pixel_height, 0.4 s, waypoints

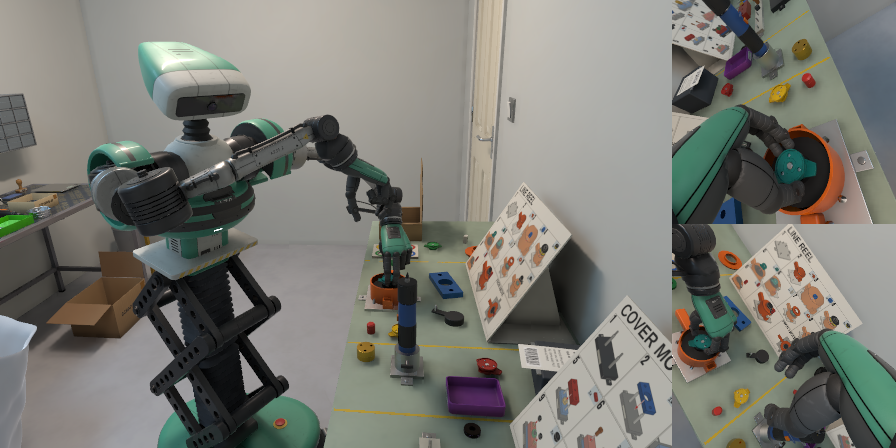R 57 320 957, 0 100 0, 94 -1 35, 38, tips 15 20 124, 24 73 126, 6 74 125, -10 40 66, -21 39 60. L 116 552 1116, -2 100 0, -10 0 100, 37, tips 15 -19 125, 24 -71 126, 6 -71 126, -10 -43 56, -22 -42 51. Base. Camera 621, -2 33 94, 100 5 0

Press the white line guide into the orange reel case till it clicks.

R368213301500500500499t500501500i500499500m500500500r500500500l500500500 L388276069500500500507t500501500i500494500m500495500r500502508l501502507 B500500500
